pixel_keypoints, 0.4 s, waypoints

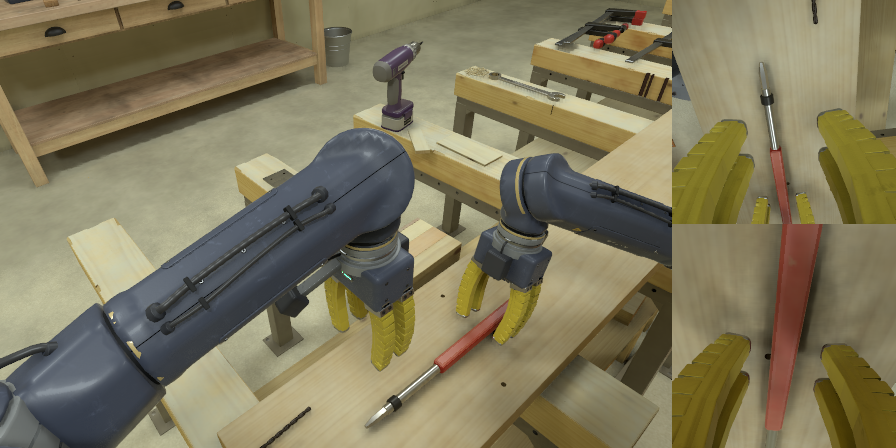R 240 156 756, -13 86 49, 63 46 -63, 50. L 41 137 581, 6 75 65, -63 -48 62, 50. Camera 668, -5 -79 -62

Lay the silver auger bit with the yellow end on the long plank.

R657501476618578483654611494 L530564500515641498550690503
